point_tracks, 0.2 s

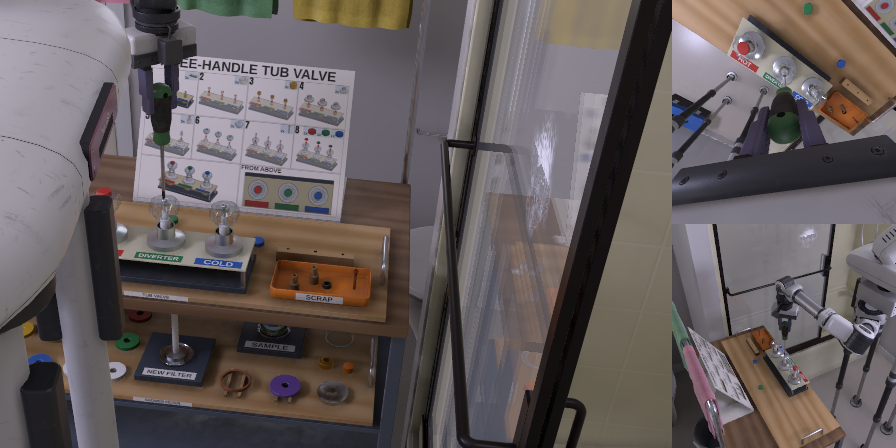R -277 -191 1307, -7 86 51, 73 -30 61, 31. Base. Camera 1700, 7 -85 -52
0: (156.0, 27.1, 1.246)
1: (144.7, 105.2, 1.292)
2: (172.5, 98.3, 1.323)
base: (0.000, 0.000, 0.000)

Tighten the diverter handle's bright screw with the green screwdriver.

0: (155.8, 27.1, 1.246)
1: (149.9, 105.7, 1.291)
2: (167.3, 97.8, 1.323)
